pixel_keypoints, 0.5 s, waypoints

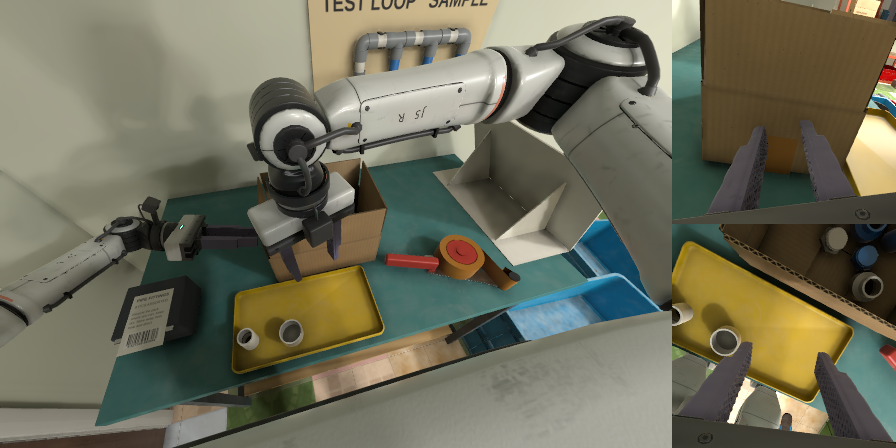R -38 69 405, 2 61 80, 84 -44 32, 66. L -207 32 560, 96 3 29, 24 50 -83, 35. Base. Head -14 50. Camera 1337, 0 -64 -77

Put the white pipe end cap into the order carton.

R436613619433676567468626588 L363517500 B500500500
